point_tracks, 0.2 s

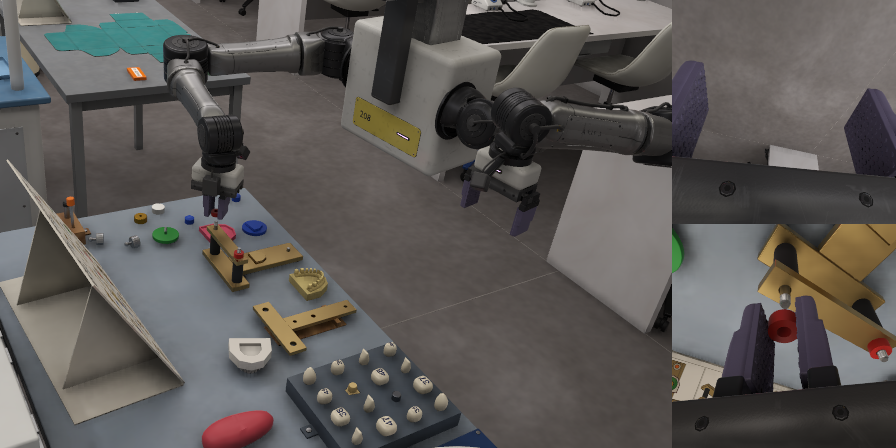R -251 -31 1575, -13 85 51, 97 22 -12, 18. L 265 -20 1258, -13 85 52, -67 -46 58, 94. Base. Camera 948, 13 -85 -52
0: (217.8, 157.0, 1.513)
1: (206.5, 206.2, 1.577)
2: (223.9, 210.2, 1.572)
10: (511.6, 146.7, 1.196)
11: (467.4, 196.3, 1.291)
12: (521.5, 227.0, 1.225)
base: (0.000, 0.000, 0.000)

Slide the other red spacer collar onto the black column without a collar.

0: (218.3, 159.0, 1.516)
1: (211.1, 209.0, 1.579)
2: (220.2, 211.1, 1.577)
10: (511.7, 146.7, 1.195)
11: (467.4, 196.2, 1.291)
12: (521.6, 227.0, 1.225)
